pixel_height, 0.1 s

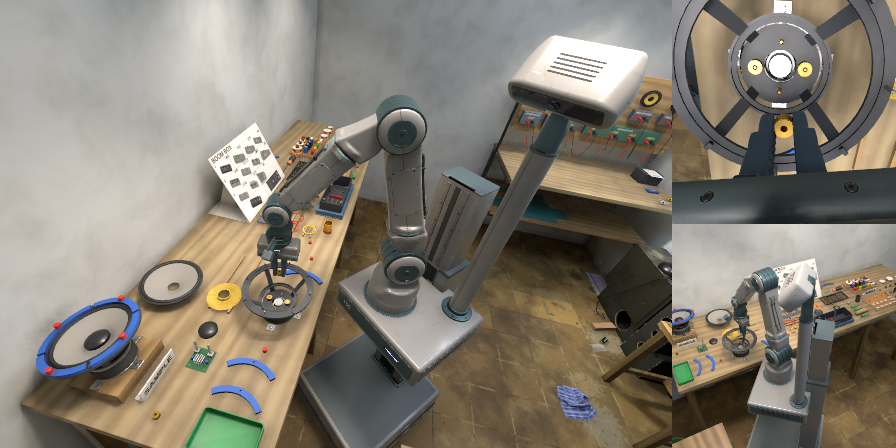R -96 694 638, 0 100 0, -100 0 9, 14. Base. Camera 848, 6 62 79, 99 -10 0

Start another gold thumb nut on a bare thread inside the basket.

R275288130500468500486 B500500500
